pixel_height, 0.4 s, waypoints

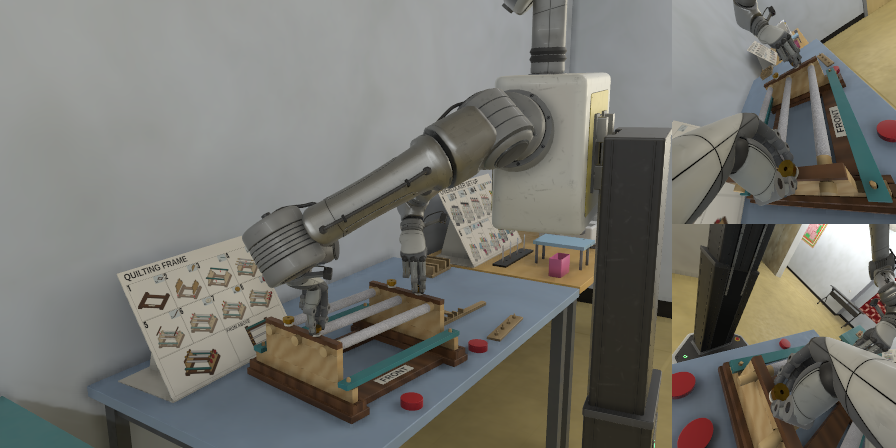R 205 556 1674, 1 100 1, -14 1 -99, 20, tips 16 32 134, 26 68 136, 7 68 135, -11 46 61. L -62 556 1407, -1 100 0, -32 -1 -95, 20, tips 15 -31 134, 26 -67 135, 7 -68 135, -11 -46 60. Base. Camera 739, -1 22 98, 100 3 0

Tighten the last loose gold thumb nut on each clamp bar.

R418285182500588501485t500510498i499494498m500495498r500500500 L314324184500587498485t500488497i499504499m500505498r500499500
